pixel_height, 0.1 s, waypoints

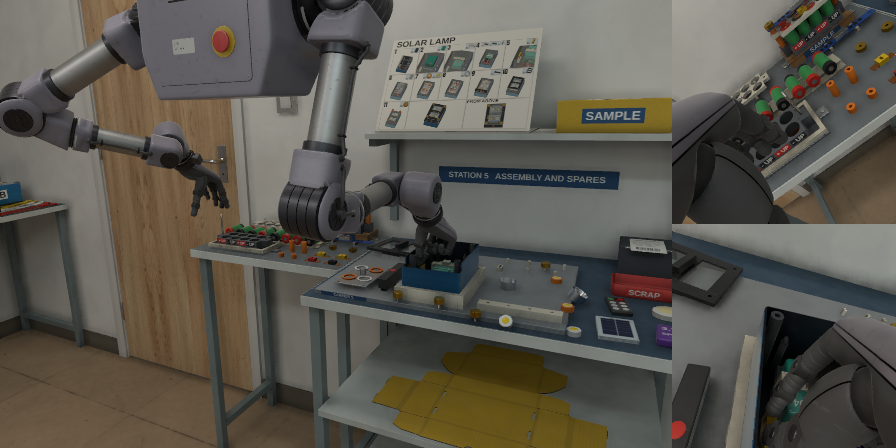R 197 370 1150, -21 96 18, 73 3 68, 0, tips 14 35 125, 21 54 125, 5 44 75, -11 40 66, -27 37 59. L -357 273 1368, 0 100 0, -49 0 -87, 96, tips 15 12 123, 26 -105 124, 5 -106 125, -16 -106 122, -40 -102 103. Base. Camera 451, -1 23 97, 100 3 0

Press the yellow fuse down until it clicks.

R422263070500499500501t500502500i500503502m500500500r500500500l500500500 L208207178t500500500 B500500500
